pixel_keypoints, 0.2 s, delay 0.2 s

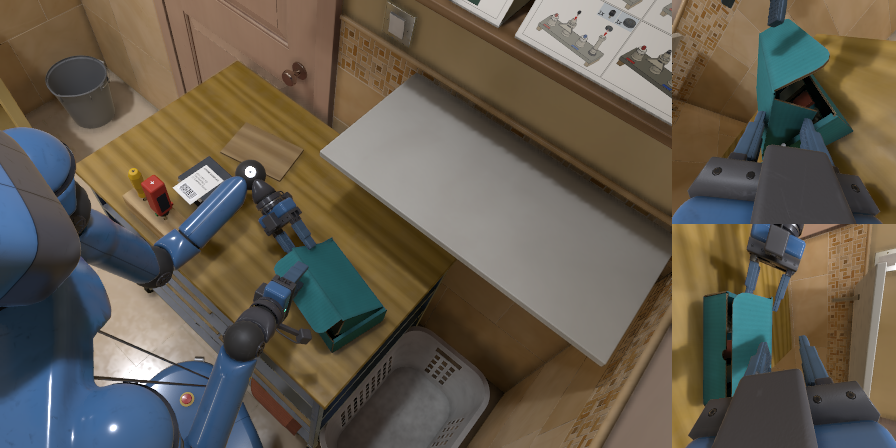R -84 116 1147, 40 -46 79, 25 -78 -58, 42. L -84 62 1284, 57 82 1, -67 46 58, 51. Base. Camera 1241, 7 -52 -85

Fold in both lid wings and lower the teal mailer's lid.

R436633531460600528465572529 L438478502455547504475527501 B500500500
